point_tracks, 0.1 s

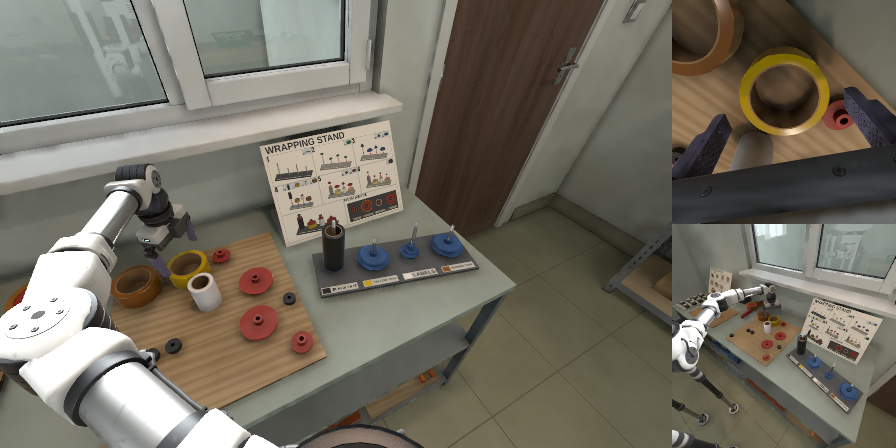R -399 75 755, 1 73 69, 19 -67 71, 110. Base. Camera 658, 0 -74 -67
0: (158.8, 217.5, 0.672)
1: (162.9, 272.5, 0.708)
2: (192.1, 234.5, 0.801)
base: (0.000, 0.000, 0.000)

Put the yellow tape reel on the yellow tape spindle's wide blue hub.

0: (163.2, 223.9, 0.685)
1: (167.0, 277.7, 0.721)
2: (195.3, 239.7, 0.813)
